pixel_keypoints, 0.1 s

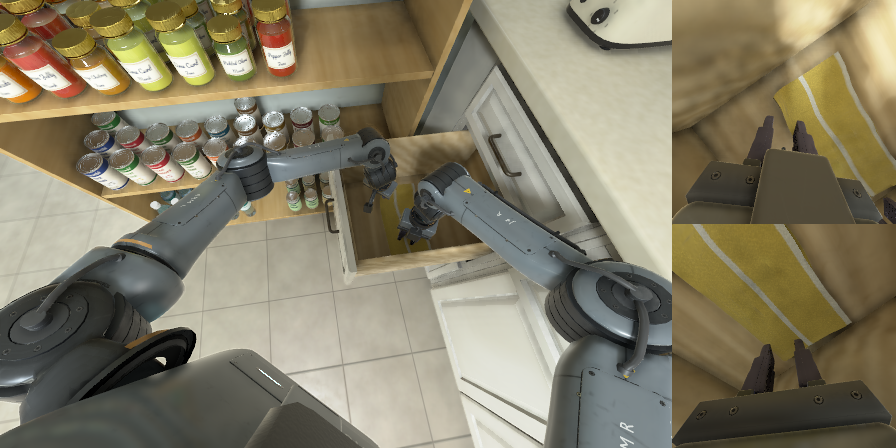R 227 44 719, -2 45 89, 92 36 -16, 30. L 156 -115 786, 20 9 98, 81 55 -22, 30. Base. Head 31 69. Camera 1207, 0 -36 -93

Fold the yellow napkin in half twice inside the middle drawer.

R589486505568506509582516506 L543440497550460493539448497 B500500500
